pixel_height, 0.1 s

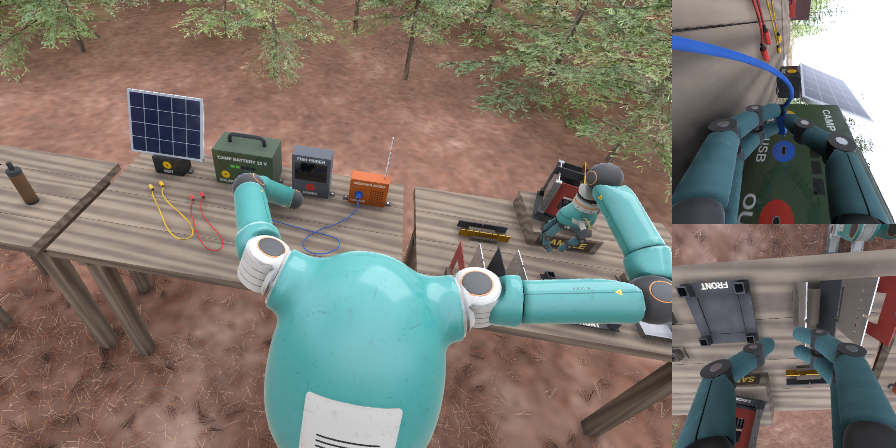R 671 701 709, 0 100 1, -99 0 16, 20, tips 0 -19 145, 12 18 147, -12 18 147. L -304 896 1142, -92 10 39, -6 -99 10, 2, tips 0 7 144, 12 -11 146, -12 -12 147. Base. Camera 950, 5 68 73, 100 -8 0

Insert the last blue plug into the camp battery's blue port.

R555245249500500500501t500500500i500500500m500500500 L240184054499498498498t500474484i500521489m500525487 B500500500
